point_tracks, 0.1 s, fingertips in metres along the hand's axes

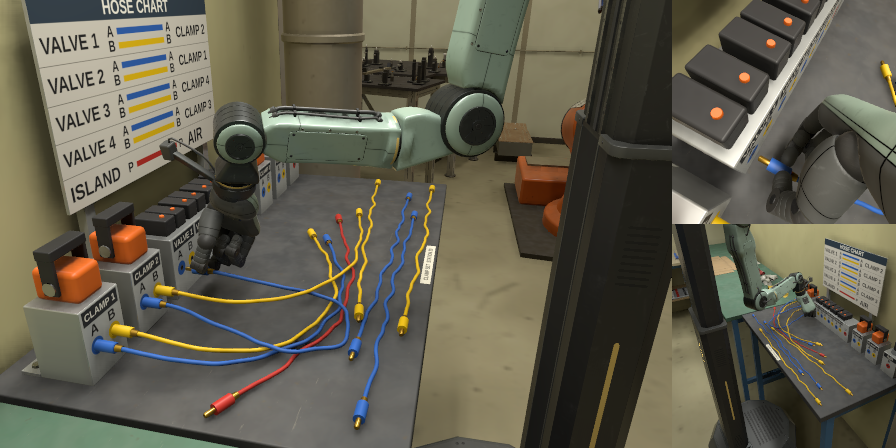R -217 84 879, -35 94 2, 15 4 99, 0, tips 23 42 129, 24 68 130, 8 54 75, -14 52 68. Base. Camera 462, 0 -92 -39
0: (229.0, 206.0, 0.877)
1: (201.6, 274.4, 0.869)
2: (206.4, 273.6, 0.889)
3 thumb: (0.023, 0.042, 0.129)
4 index: (0.024, 0.068, 0.130)
5 middle: (0.008, 0.054, 0.075)
6 ring: (-0.014, 0.052, 0.068)
base: (0.000, 0.000, 0.000)

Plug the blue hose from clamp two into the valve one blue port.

0: (226.1, 205.9, 0.878)
1: (198.7, 274.1, 0.870)
2: (203.5, 273.4, 0.890)
3 thumb: (0.025, 0.051, 0.125)
4 index: (0.027, 0.057, 0.123)
6 ring: (-0.014, 0.051, 0.068)
